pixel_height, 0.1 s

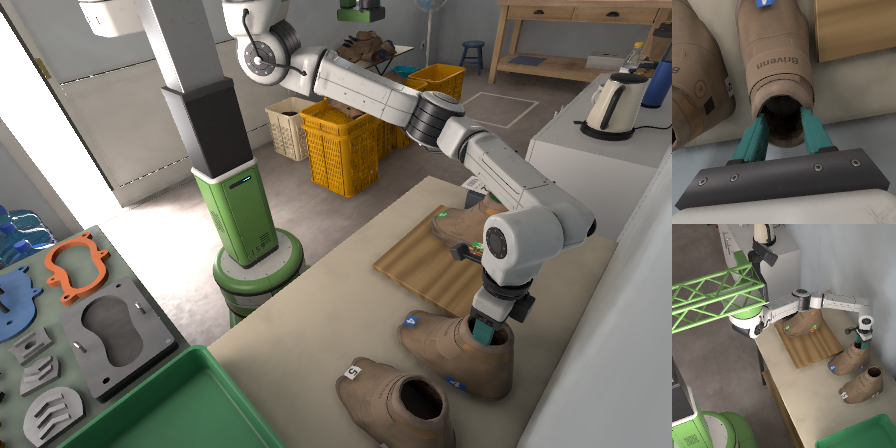R 224 558 351, 0 100 0, 71 0 70, 46. Base. Camera 701, -6 63 77, 100 9 0

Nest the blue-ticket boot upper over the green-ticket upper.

R489323159500500500506 B500500500
